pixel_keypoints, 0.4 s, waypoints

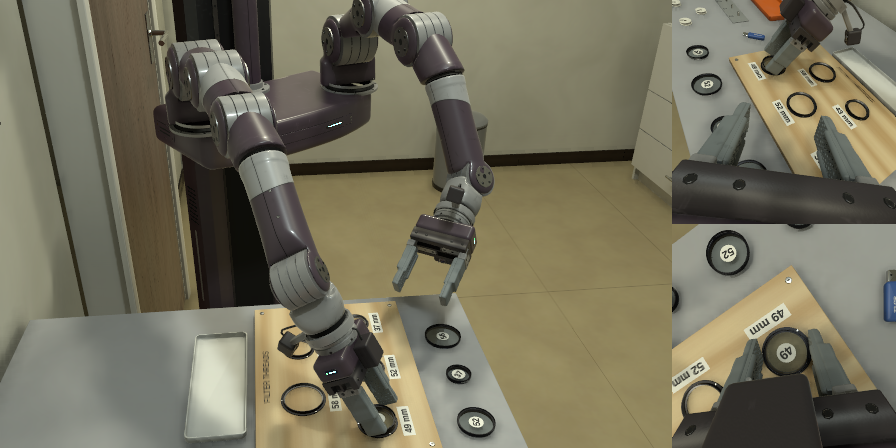R 61 258 941, 48 83 27, -31 45 -84, 50. L 135 102 1073, -43 79 -44, -87 -23 43, 68. Camera 1491, 0 -88 -48

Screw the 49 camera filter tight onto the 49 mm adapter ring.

R504667511552755495532798505 L611504501559582501610605500
